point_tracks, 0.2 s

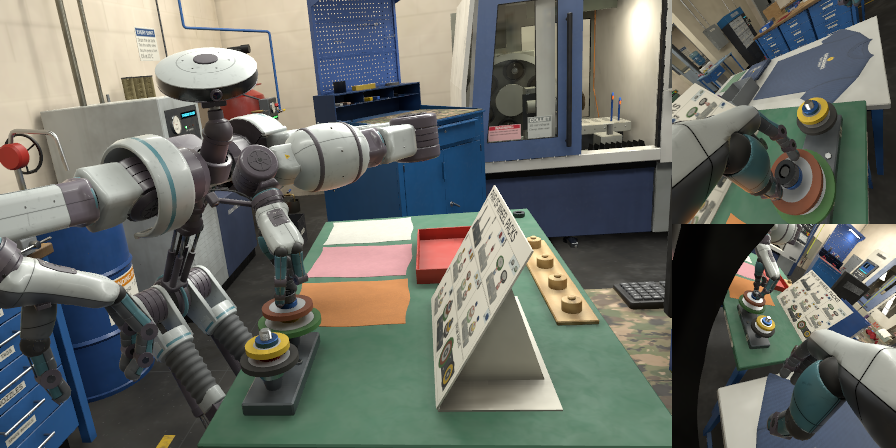R -290 180 656, 11 96 27, 80 -25 55, 58, tips 21 18 154, 30 97 155, 6 97 155. L -97 130 1058, 11 95 28, -53 -18 83, 7, tips -1 -37 153, 45 -74 155, 9 -55 87. Base. Camera 546, -11 -95 -28
0: (70.4, 279.7, 0.624)
1: (59.2, 385.4, 0.635)
2: (127.0, 359.6, 0.678)
3: (0.021, 0.018, 0.154)
4: (0.030, 0.097, 0.155)
5: (0.006, 0.097, 0.155)
10: (276.6, 231.4, 1.025)
11: (282.2, 288.1, 1.069)
12: (288.5, 292.0, 1.047)
13: (-0.001, -0.037, 0.153)
14: (0.045, -0.074, 0.155)
15: (0.009, -0.055, 0.087)
base: (0.000, 0.000, 0.000)

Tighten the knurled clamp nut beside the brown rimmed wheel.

0: (70.5, 279.5, 0.624)
1: (59.0, 385.4, 0.635)
2: (127.1, 359.4, 0.678)
3: (0.022, 0.018, 0.154)
10: (276.7, 231.4, 1.025)
11: (280.7, 287.2, 1.075)
12: (290.0, 293.1, 1.042)
13: (0.011, -0.027, 0.153)
14: (0.033, -0.084, 0.155)
